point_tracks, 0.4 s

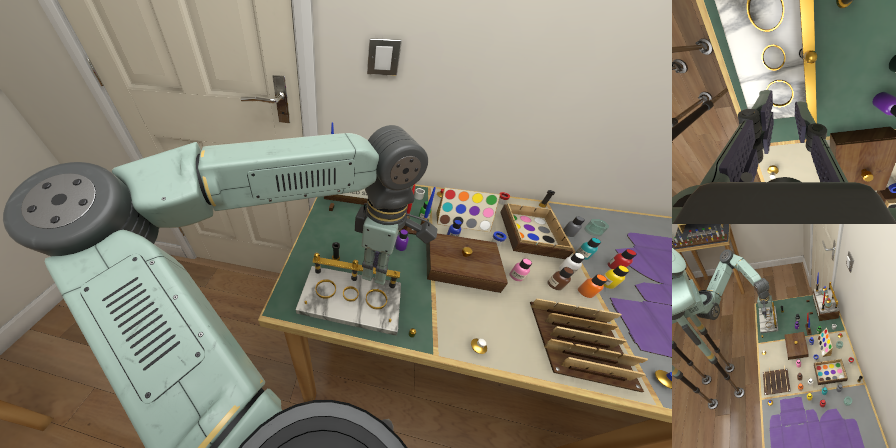R 81 88 536, 0 73 68, 36 -64 68, 25. Base. Camera 547, 0 -73 -68
0: (382.8, 223.1, 0.454)
1: (372.6, 275.4, 0.521)
2: (378.3, 258.8, 0.551)
base: (0.000, 0.000, 0.000)

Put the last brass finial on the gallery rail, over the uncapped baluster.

0: (424.3, 257.0, 0.421)
1: (411.3, 309.9, 0.485)
2: (408.3, 287.8, 0.519)
